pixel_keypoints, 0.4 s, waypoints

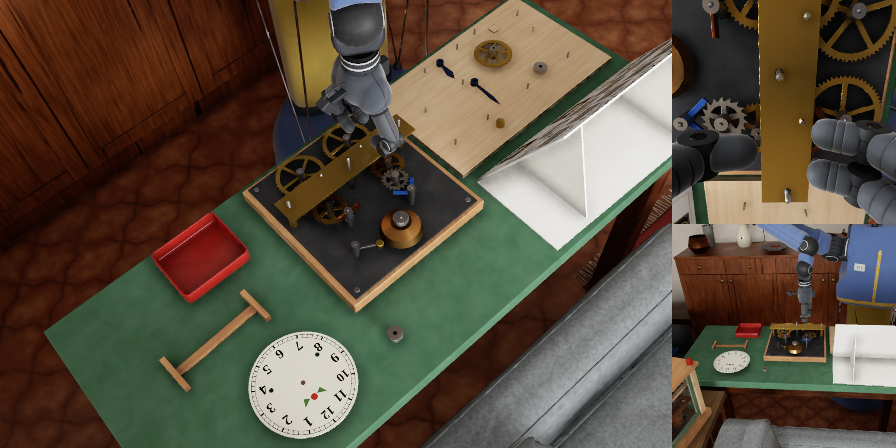R 51 -151 1244, 9 50 86, -61 -66 44, 34, tips 0 -29 158, 15 27 160, -15 27 160. Camera 1929, -10 -53 -84

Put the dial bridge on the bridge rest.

R501313486516396488497370486t500500501i500500500m500501500
